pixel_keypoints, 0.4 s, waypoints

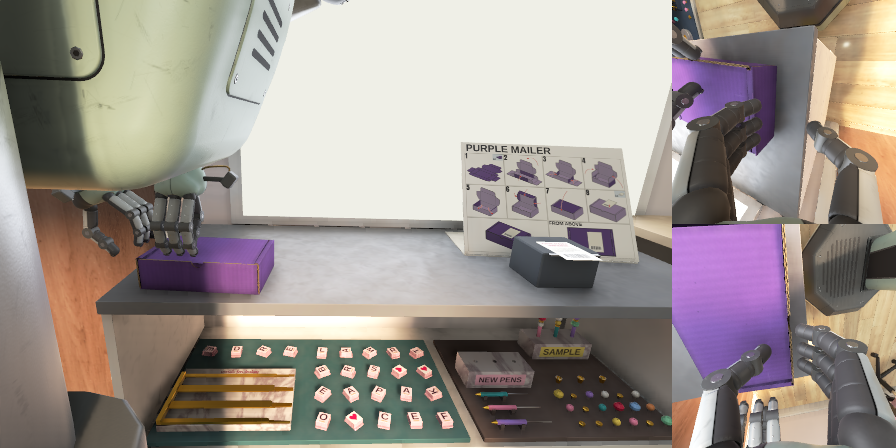R -267 34 638, -4 98 18, -3 18 -98, 29, tips 0 -24 145, 23 22 147, 0 22 146, -23 22 147. L -401 33 692, 39 89 24, -92 37 14, 52, tips 0 36 145, 23 -34 147, 0 -33 147, -23 -36 147. Base. Camera 1029, 4 -96 -28

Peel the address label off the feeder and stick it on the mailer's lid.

R365393443377490470368503479t500502500i500498500m500498500r500498500 L234424464269516460286499463t500485500i500514500m500512500r500514499 B500500500
